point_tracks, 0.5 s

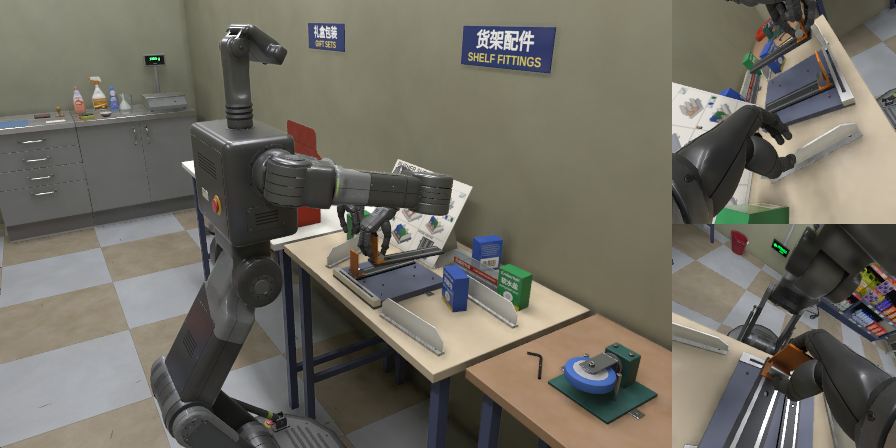R 119 83 1515, 8 95 31, -93 18 -32, 20, tips 15 31 124, 24 65 125, 6 65 125, -10 42 56, -22 42 51. L 48 21 1785, 6 94 33, -74 -18 65, 22, tips 15 -28 124, 24 -65 125, 6 -65 125, -10 -40 66, -22 -39 60. Base. Camera 786, -2 -93 -37
0: (374.1, 212.2, 1.477)
1: (382.5, 250.5, 1.521)
2: (370.0, 253.2, 1.509)
3: (0.015, 0.031, 0.124)
4: (0.024, 0.065, 0.125)
5: (0.006, 0.065, 0.125)
6: (-0.010, 0.042, 0.056)
7: (-0.022, 0.042, 0.051)
10: (347.3, 195.4, 1.745)
11: (344.5, 228.1, 1.799)
12: (353.9, 230.5, 1.771)
13: (0.015, -0.028, 0.124)
14: (0.024, -0.065, 0.125)
15: (0.006, -0.065, 0.125)
16: (-0.010, -0.040, 0.066)
17: (-0.022, -0.039, 0.060)
base: (0.000, 0.000, 0.000)

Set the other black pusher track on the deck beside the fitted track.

0: (369.6, 233.1, 1.509)
1: (375.8, 270.1, 1.553)
2: (368.6, 272.4, 1.542)
3: (0.018, 0.060, 0.112)
4: (0.022, 0.051, 0.121)
5: (0.005, 0.051, 0.119)
6: (-0.010, 0.043, 0.056)
7: (-0.021, 0.041, 0.051)
10: (347.3, 195.3, 1.745)
11: (344.5, 228.1, 1.798)
12: (354.0, 230.4, 1.771)
14: (0.024, -0.066, 0.125)
15: (0.006, -0.066, 0.125)
16: (-0.010, -0.040, 0.065)
17: (-0.021, -0.039, 0.059)
